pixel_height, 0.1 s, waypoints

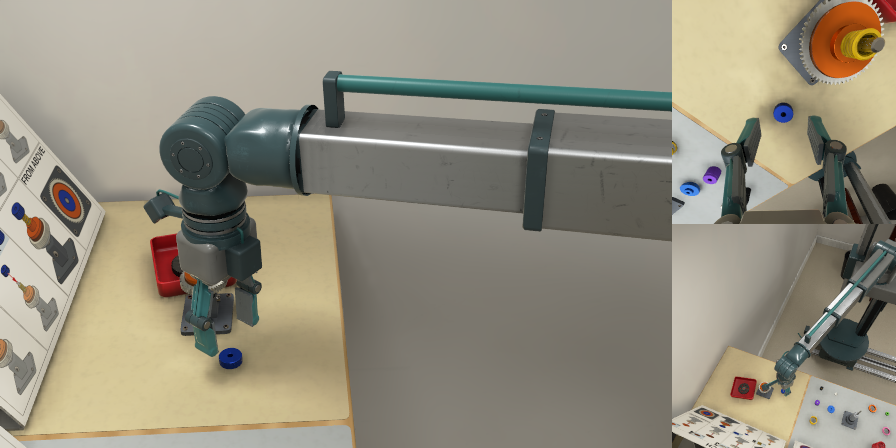R -128 583 700, 0 100 0, 61 0 79, 52. Camera 634, -1 54 84, 100 1 0

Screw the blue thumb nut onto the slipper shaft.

R227333041500499499500
